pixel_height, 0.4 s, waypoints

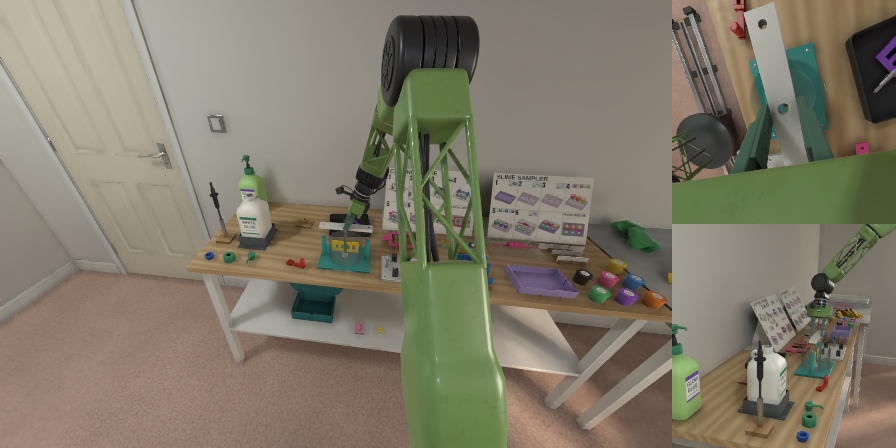R 38 554 833, -35 94 5, 14 0 99, 31. Base. Head -12 33. Camera 718, 0 54 84, 100 0 0

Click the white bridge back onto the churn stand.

R345227157500500500470 B500500500 E501500
